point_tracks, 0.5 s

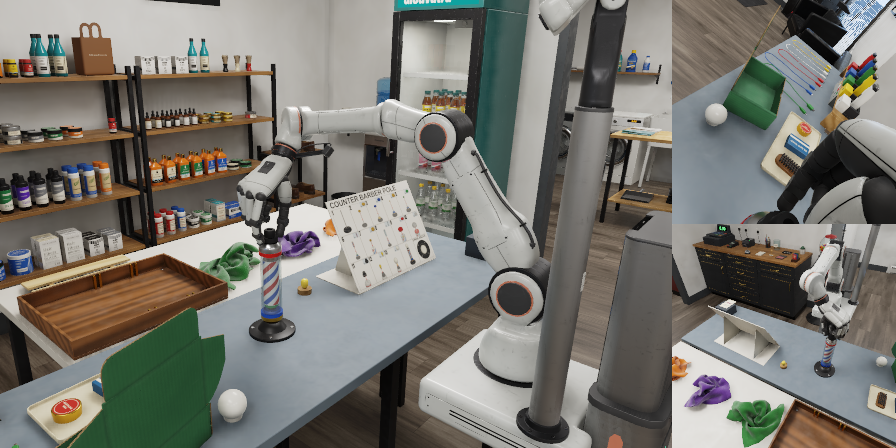R -165 25 1316, -1 95 33, -61 25 -75, 27, tips 22 33 176, 22 101 178, 9 62 105, -14 57 94, -31 55 85. Base. Camera 714, 1 -95 -32
0: (267.4, 186.7, 1.277)
1: (275.6, 230.7, 1.334)
2: (262.4, 235.8, 1.298)
3: (0.022, 0.033, 0.176)
4: (0.022, 0.101, 0.178)
5: (0.009, 0.062, 0.105)
6: (-0.014, 0.057, 0.094)
7: (-0.031, 0.055, 0.085)
base: (0.000, 0.000, 0.000)

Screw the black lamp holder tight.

0: (266.7, 186.7, 1.279)
1: (271.1, 232.0, 1.326)
2: (265.9, 234.8, 1.306)
3: (0.023, 0.051, 0.172)
4: (0.024, 0.081, 0.174)
5: (0.009, 0.062, 0.100)
6: (-0.014, 0.057, 0.090)
7: (-0.029, 0.056, 0.081)
